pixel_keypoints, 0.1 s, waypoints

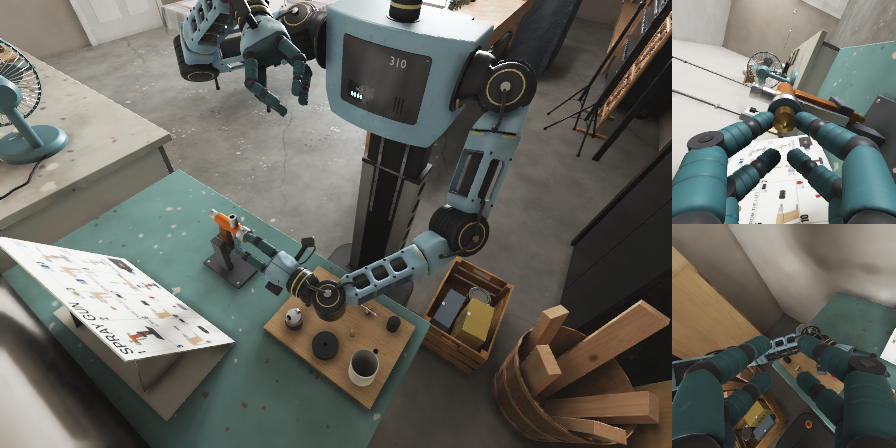R -79 -207 519, 39 92 -9, -91 39 14, 22, tips 19 -19 131, 19 19 131, -19 19 131, -19 -19 131. L -194 51 696, -82 -46 34, 16 39 91, 15, tips 18 16 131, 19 -15 131, -19 -11 130, -19 11 130. Base. Camera 1559, 4 -66 -75

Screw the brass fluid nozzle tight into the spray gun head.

R425217500464302499439321501t500501499i500500500m500500500r500500500 L453574498414536489409531508t500487495i500518492m500514494r500486494 B501500500
